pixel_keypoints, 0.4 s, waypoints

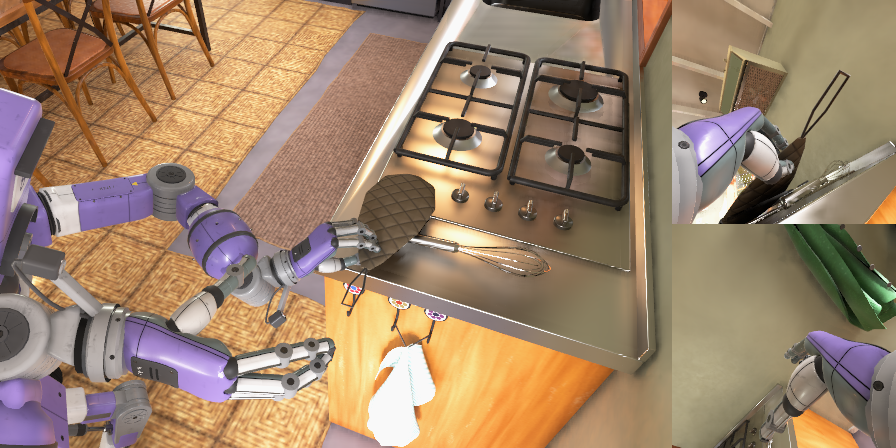R -51 78 467, 73 -38 57, 66 62 -43, 96, tips 15 -12 123, 21 106 124, 4 106 125, -13 107 122. L 61 47 869, 95 3 31, -23 73 64, 6, tips 16 -37 123, 21 -58 125, 4 -59 124, -13 -57 121. Camera 1650, 0 -68 -74

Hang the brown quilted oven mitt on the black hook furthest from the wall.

R328726499 L447527410520548399523535403t503473487i499519491m501507497r501505498
